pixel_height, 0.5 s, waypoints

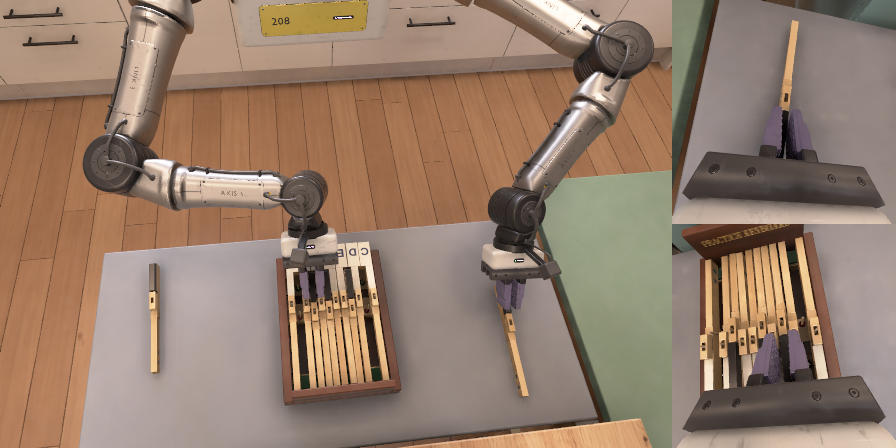R -18 797 290, 8 68 -73, -99 0 -11, 15. L 349 829 284, 4 68 -74, -100 0 -6, 10. Camera 871, 3 88 47, 100 -3 0

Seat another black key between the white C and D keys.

R298279098500500500506 L511288083500500500490
